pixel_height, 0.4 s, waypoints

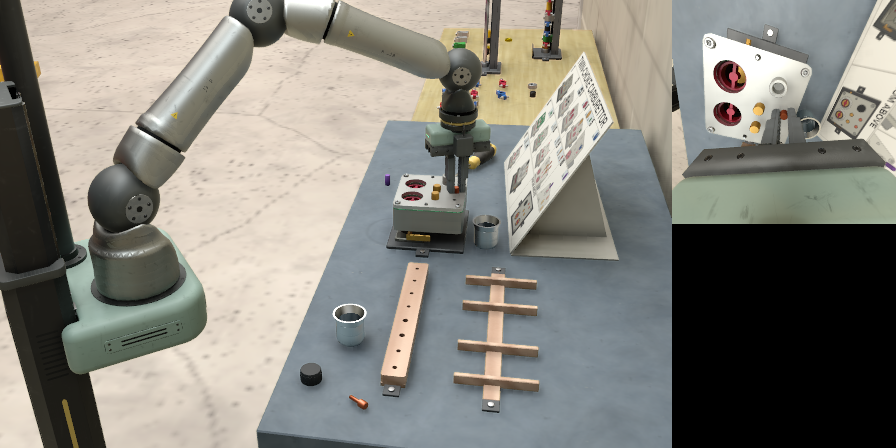R 203 644 1360, 0 100 -1, 99 0 16, 10. Base. Camera 746, -2 47 88, 100 4 0

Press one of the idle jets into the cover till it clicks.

R455183105500500500490 B500500500
